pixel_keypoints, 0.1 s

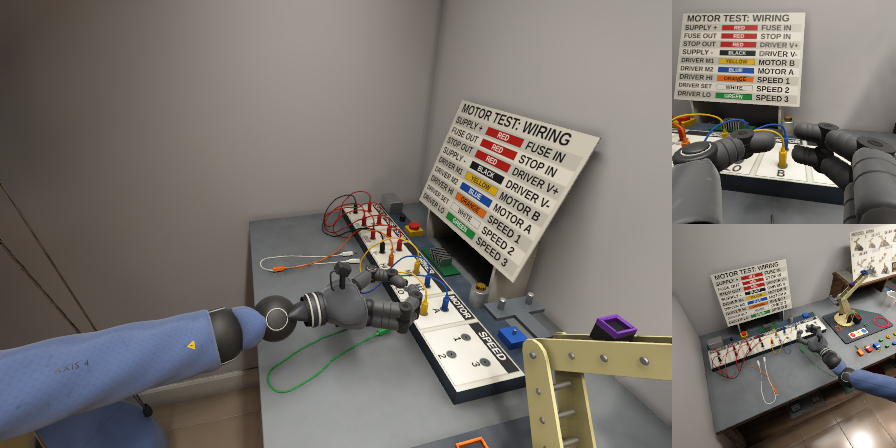R 143 125 675, 94 -13 31, 34 46 -82, 19, tips 0 -21 159, 15 20 160, -15 20 160. Base. Camera 538, 0 -88 -47

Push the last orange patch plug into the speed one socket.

R515612499567585499578603499t500500500i500500500m500500500 B500500500
